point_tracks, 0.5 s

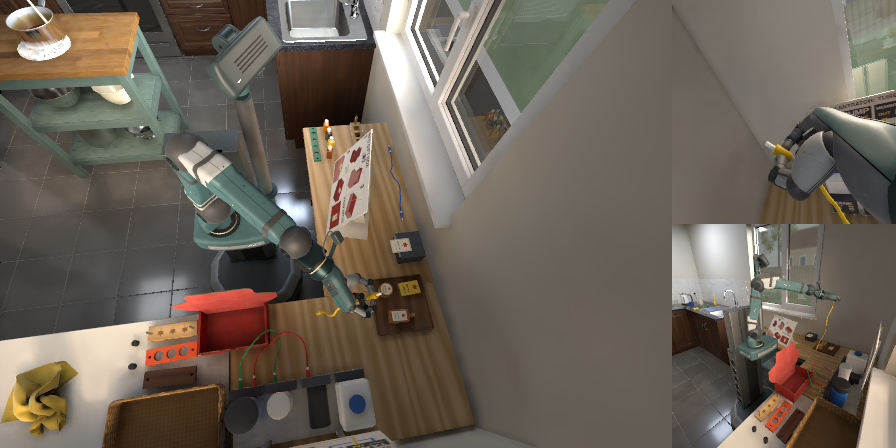R 96 179 735, 87 20 46, 3 90 -44, 2, tips 19 34 106, 19 57 107, 7 45 63. Base. Camera 2037, 6 -44 -89
0: (331.6, 292.4, 0.680)
1: (374.5, 292.4, 0.739)
2: (375.3, 301.6, 0.730)
3: (0.019, 0.034, 0.106)
4: (0.019, 0.057, 0.107)
5: (0.007, 0.045, 0.063)
base: (0.000, 0.000, 0.000)

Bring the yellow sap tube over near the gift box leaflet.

0: (367.4, 318.8, 0.682)
1: (408.9, 316.6, 0.737)
2: (410.1, 325.2, 0.728)
3: (0.020, 0.043, 0.102)
4: (0.020, 0.046, 0.101)
base: (0.000, 0.000, 0.001)
